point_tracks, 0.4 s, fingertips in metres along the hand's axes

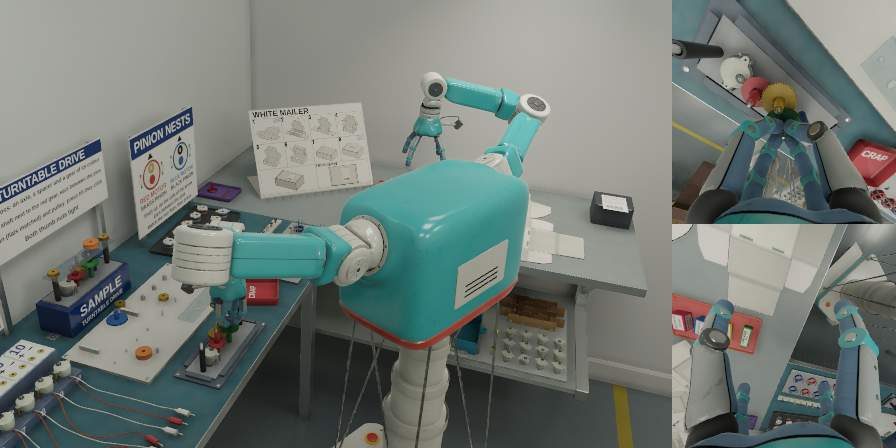R 261 -199 1877, -6 89 46, -71 28 -64, 126, tips 0 -73 123, 72 0 123, 0 72 123, -72 0 123. L -241 216 1424, -5 88 47, -93 -22 30, 4, tips 0 9 123, 10 0 123, 0 -9 123, -8 0 124. Base. Camera 925, 5 -89 -46
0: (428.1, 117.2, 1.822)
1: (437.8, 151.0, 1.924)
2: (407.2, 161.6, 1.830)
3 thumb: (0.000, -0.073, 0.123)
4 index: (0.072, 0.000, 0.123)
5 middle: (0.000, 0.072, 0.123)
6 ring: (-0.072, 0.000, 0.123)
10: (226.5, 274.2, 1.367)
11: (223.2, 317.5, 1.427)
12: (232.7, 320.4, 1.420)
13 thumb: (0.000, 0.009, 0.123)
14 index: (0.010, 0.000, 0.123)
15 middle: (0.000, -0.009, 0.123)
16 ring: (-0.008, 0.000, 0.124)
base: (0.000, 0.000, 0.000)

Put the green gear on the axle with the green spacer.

0: (428.0, 117.3, 1.822)
1: (437.8, 151.0, 1.924)
2: (407.2, 161.6, 1.830)
10: (226.4, 274.2, 1.367)
11: (221.1, 316.9, 1.429)
12: (234.8, 321.1, 1.418)
13 thumb: (0.000, 0.015, 0.123)
14 index: (0.017, 0.000, 0.123)
15 middle: (0.000, -0.016, 0.123)
16 ring: (-0.015, 0.000, 0.124)
